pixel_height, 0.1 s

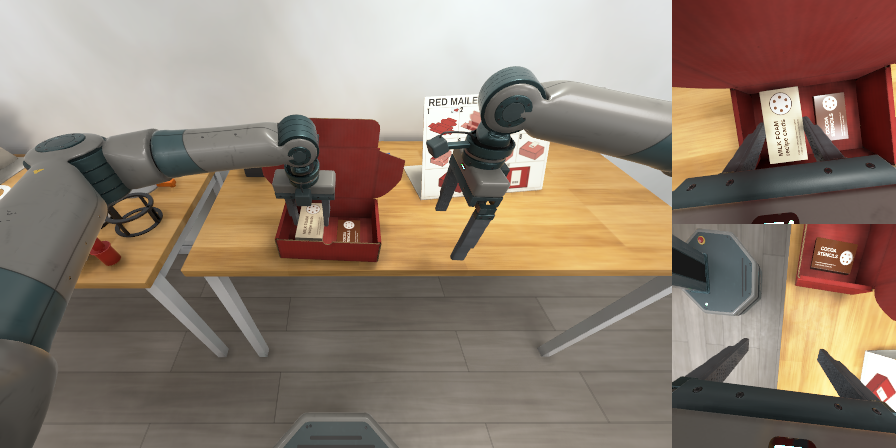R 240 396 366, 0 100 0, 5 0 100, 128. L -65 480 473, 1 98 21, 100 0 -5, 68. Base. Head 0 46. Camera 544, 0 72 69, 100 0 0

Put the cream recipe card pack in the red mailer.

L311229023500500500495 B500500500 E499500
